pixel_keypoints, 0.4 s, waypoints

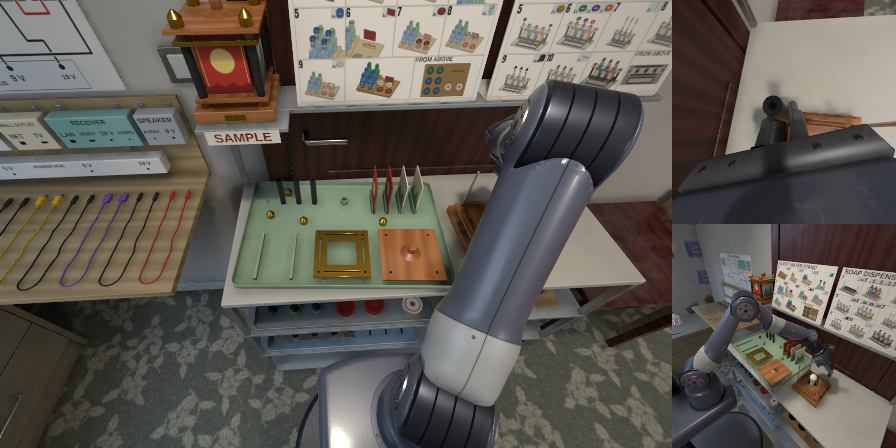R 491 -127 783, 58 26 77, 42 71 -56, 16. Base. Camera 691, 0 -62 -78

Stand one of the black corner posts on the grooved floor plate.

R665423553668444541674451553 B500500500
